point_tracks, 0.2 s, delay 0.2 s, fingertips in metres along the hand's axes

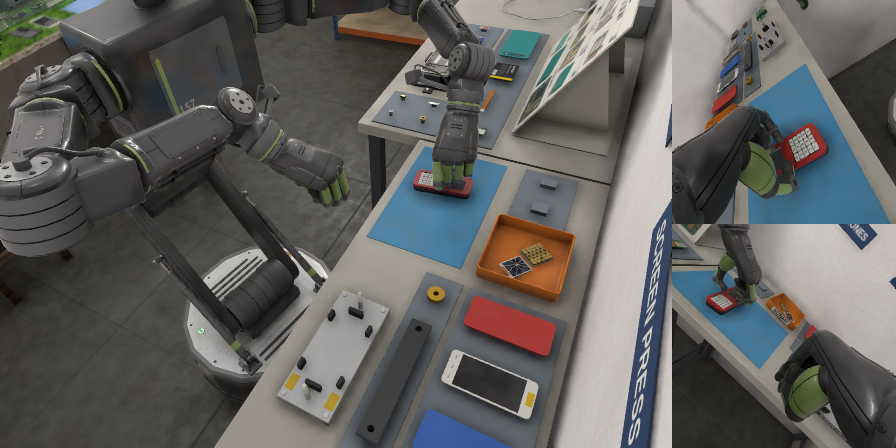R -6 -39 807, 26 69 68, 93 0 -36, 0, tips 21 44 81, 17 48 124, 6 44 75, -10 40 66, -23 39 60. L 212 -85 922, 10 68 72, 35 -70 62, 16, tips 17 -25 106, 17 -68 107, 6 -44 74, -10 -40 66, -21 -39 60. Base. Camera 655, -9 -68 -73
0: (311.2, 144.6, 0.726)
1: (326.3, 200.4, 0.811)
2: (337.1, 200.3, 0.804)
3 thumb: (0.021, 0.044, 0.081)
4 index: (0.017, 0.048, 0.124)
5 middle: (0.006, 0.044, 0.075)
6 ring: (-0.010, 0.040, 0.066)
7 little: (-0.023, 0.039, 0.060)
10: (446.9, 129.5, 0.835)
11: (444.3, 174.2, 0.933)
12: (440.5, 185.9, 0.911)
13 thumb: (0.017, -0.025, 0.106)
14 index: (0.017, -0.068, 0.107)
15 middle: (0.006, -0.044, 0.074)
16 ring: (-0.010, -0.040, 0.066)
17 little: (-0.021, -0.039, 0.060)
base: (0.000, 0.000, 0.000)

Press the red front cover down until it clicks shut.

0: (311.2, 144.7, 0.726)
1: (326.4, 200.5, 0.811)
2: (337.2, 200.4, 0.804)
3 thumb: (0.022, 0.044, 0.080)
4 index: (0.017, 0.048, 0.125)
10: (446.8, 129.4, 0.835)
11: (444.0, 174.9, 0.932)
12: (440.8, 185.0, 0.912)
13 thumb: (0.017, -0.030, 0.105)
14 index: (0.018, -0.061, 0.106)
15 middle: (0.006, -0.044, 0.073)
17 little: (-0.021, -0.039, 0.058)
